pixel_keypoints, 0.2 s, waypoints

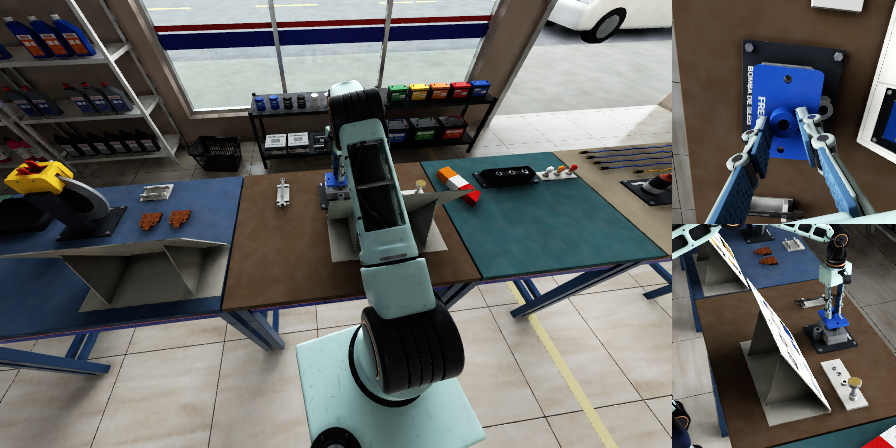R 10 -201 929, 0 62 79, 46 70 -55, 31. Camera 726, 0 -61 -79

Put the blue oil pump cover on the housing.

R502387509500424499502428517
